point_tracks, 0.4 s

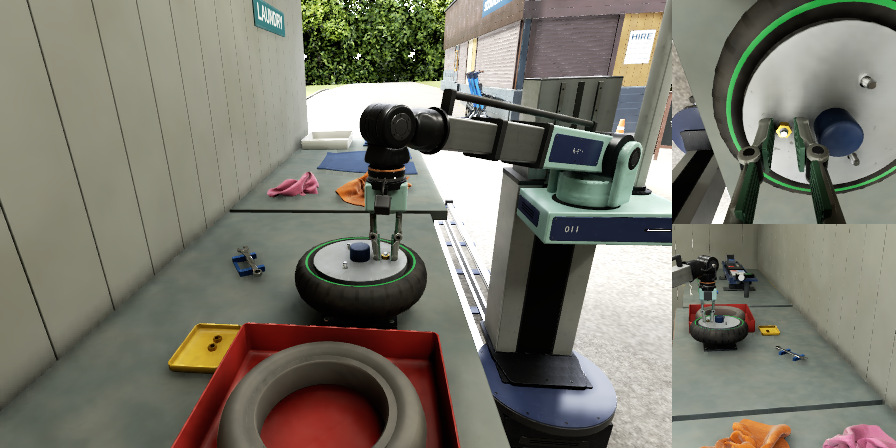R 92 50 714, 4 93 36, -99 -2 14, 19. Base. Camera 429, -3 -93 -36
0: (385.2, 187.3, 0.672)
1: (395.2, 250.1, 0.711)
2: (374.0, 249.5, 0.717)
base: (0.000, 0.000, 0.000)

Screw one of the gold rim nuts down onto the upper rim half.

0: (385.2, 187.3, 0.672)
1: (389.7, 248.9, 0.717)
2: (379.4, 250.5, 0.712)
